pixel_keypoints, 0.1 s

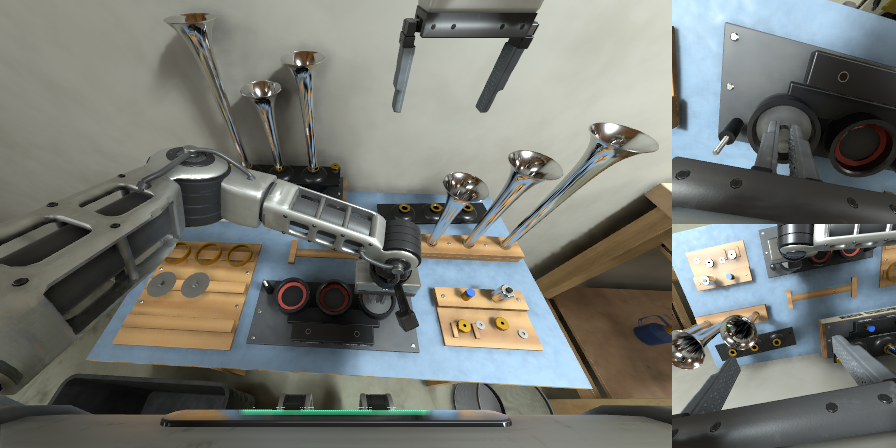R 147 -171 310, 0 62 78, -100 0 0, 110. L 91 161 489, 0 62 78, -100 -4 3, 13. Base. Head 0 52. Camera 520, 0 -62 -78

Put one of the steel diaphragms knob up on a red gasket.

R649131501 L550571502530608502550609501 B500500500
